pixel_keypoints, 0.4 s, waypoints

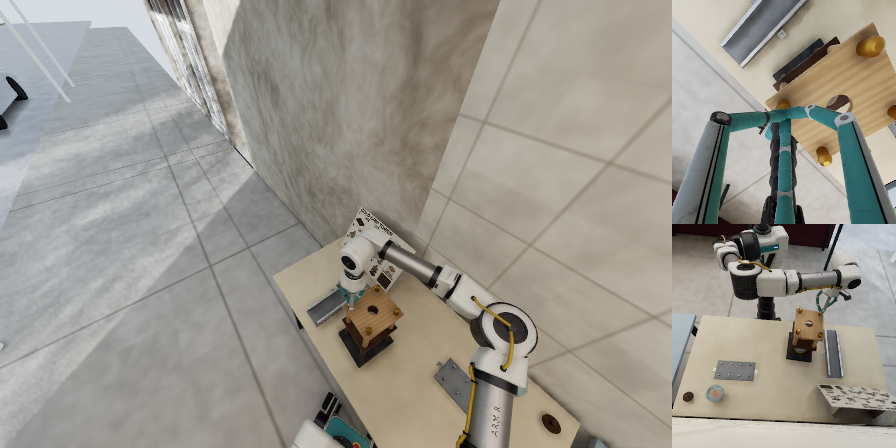R 54 287 823, -1 70 71, 82 41 -40, 0, tips 0 -2 197, 6 5 199, -5 5 199. Base. Camera 1148, 0 -70 -71

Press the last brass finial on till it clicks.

R515589503511613502516617502t500508498i491494497m508494497 B500500500
